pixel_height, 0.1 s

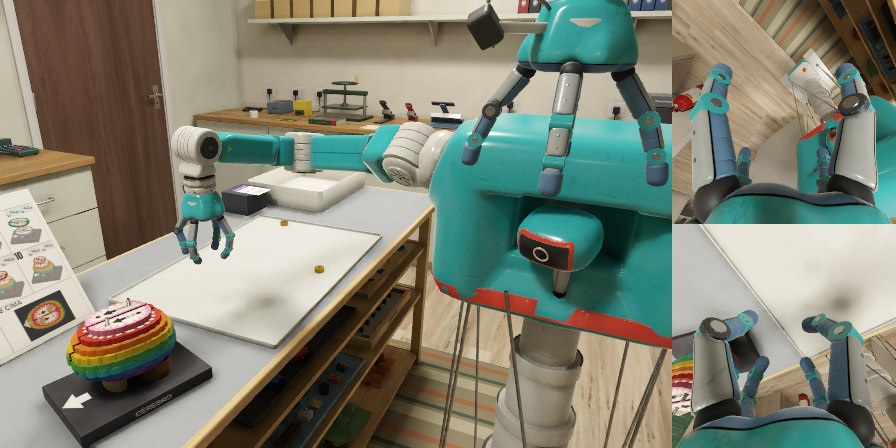R -258 388 889, 0 100 1, 97 0 -22, 68, tips 0 -45 124, 34 0 123, 0 37 123, -35 0 123. L 190 92 405, 0 100 0, -89 0 45, 126, tips 0 73 123, 73 0 123, 0 -73 123, -73 0 123. Base. Camera 550, 0 35 94, 100 -1 0

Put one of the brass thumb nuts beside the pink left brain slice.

R228249143500545500481t500511500i495500500m500488500r505500500 L556162457500500500500 B500500500
